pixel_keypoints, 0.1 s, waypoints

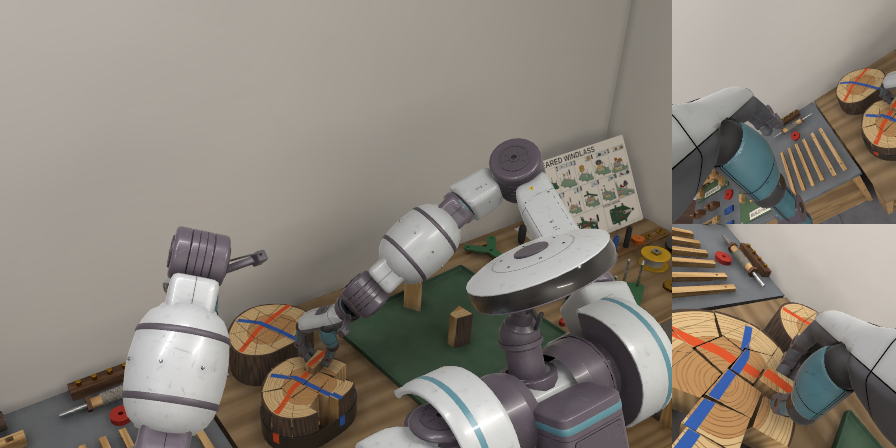R -46 324 1862, 0 84 54, -87 -27 42, 24, tips 22 35 153, 30 80 154, 6 80 154. L -244 183 1352, 1 86 52, 52 44 -74, 119, tips 21 14 152, 30 -130 154, 6 -130 154. Base. Camera 1368, -1 -86 -52

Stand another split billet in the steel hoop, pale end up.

R480640499486700501475693498t500499500i500501500m500501500 L355569500378685500347622500 B500500501
